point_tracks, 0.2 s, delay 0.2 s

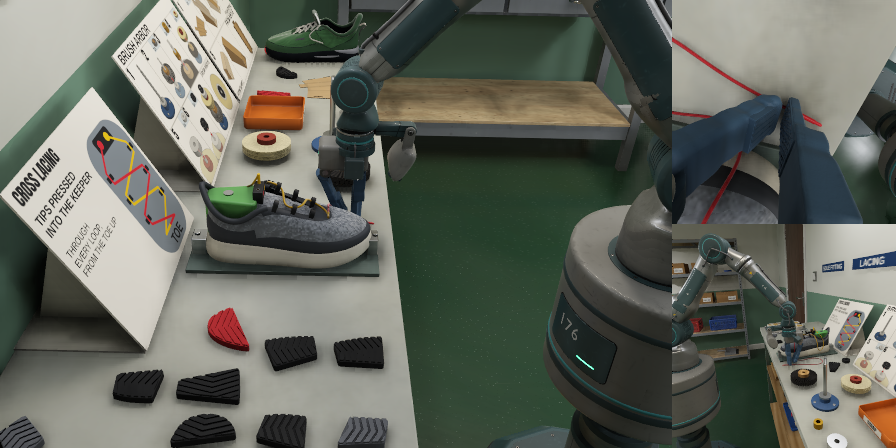R 26 -15 1201, -4 84 55, 100 3 1, 5. Base. Camera 1502, 2 -84 -54
0: (352.9, 155.2, 1.136)
1: (342.6, 214.6, 1.201)
2: (356.5, 215.1, 1.202)
base: (0.000, 0.000, 0.000)

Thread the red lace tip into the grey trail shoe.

0: (385.4, 156.3, 1.137)
1: (373.0, 215.7, 1.202)
2: (388.3, 216.1, 1.203)
